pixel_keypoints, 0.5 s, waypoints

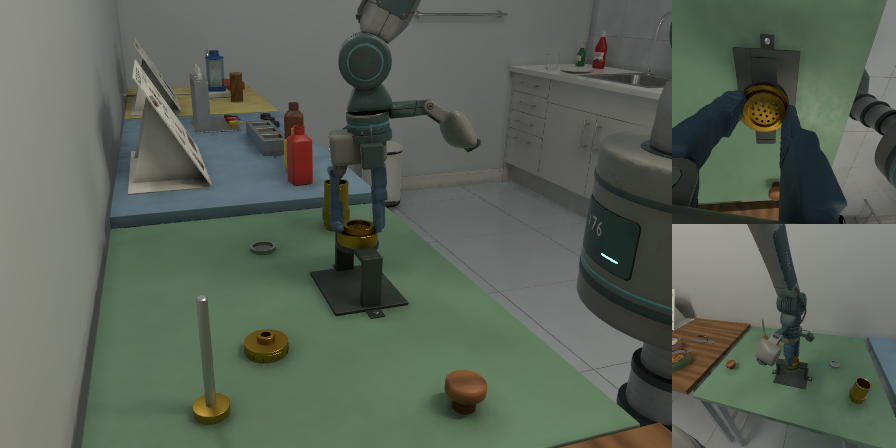R 59 -3 910, 8 93 36, 100 -9 3, 48. Base. Camera 443, 0 -93 -36

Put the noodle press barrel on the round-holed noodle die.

R532385500510500500563492500 B500500500
